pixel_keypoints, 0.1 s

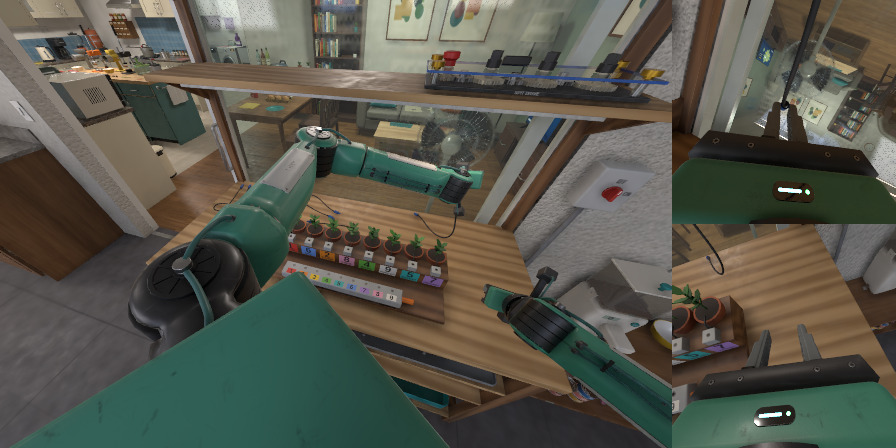R 439 185 608, 31 0 95, 91 29 -29, 40. L 429 -170 742, 58 -35 74, -81 -19 55, 11. Base. Head 51 43. Camera 681, 0 -73 -69

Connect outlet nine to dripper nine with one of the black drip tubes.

R680623500647594500672606500 L648445464645421456653419464 B500500500 E500500
